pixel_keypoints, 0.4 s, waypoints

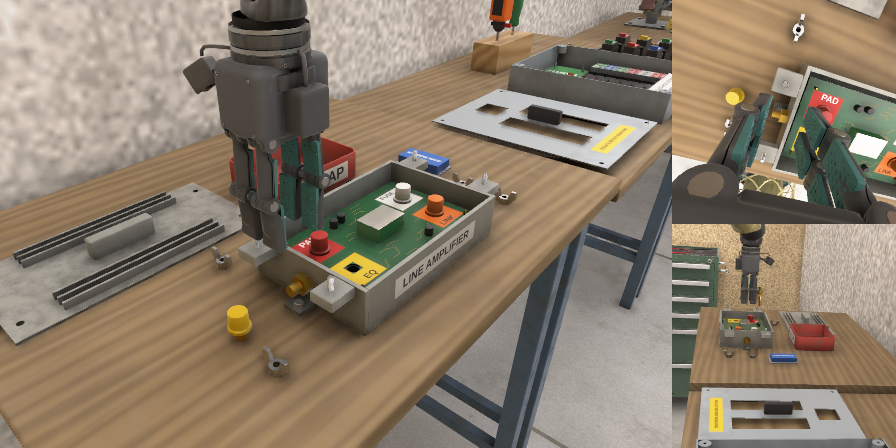R -50 -9 493, 1 85 52, 67 -39 63, 36. Camera 352, -1 -85 -52

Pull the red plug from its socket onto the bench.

R476295593461484585498453579
